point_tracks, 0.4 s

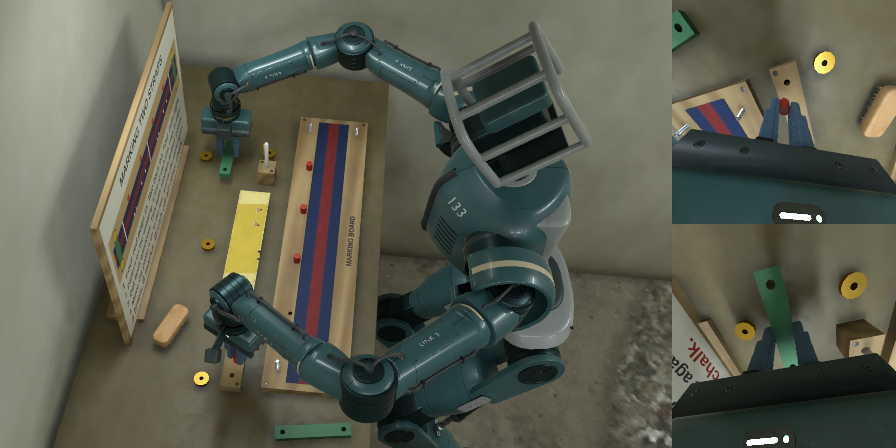R -256 -176 1942, -5 62 78, 100 9 -1, 25. L -191 252 1566, -5 62 78, -83 -47 32, 13. Base. Camera 2262, 5 -62 -78
0: (225.1, 113.0, 1.849)
1: (218.6, 148.8, 1.942)
2: (237.4, 150.5, 1.942)
10: (233.0, 320.8, 1.472)
11: (229.2, 349.3, 1.571)
12: (242.8, 358.2, 1.561)
base: (0.000, 0.000, 0.000)

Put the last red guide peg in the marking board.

0: (225.1, 112.9, 1.848)
1: (223.6, 149.1, 1.942)
2: (232.5, 149.9, 1.942)
10: (264.9, 283.9, 1.512)
11: (262.1, 315.6, 1.609)
12: (270.3, 320.8, 1.603)
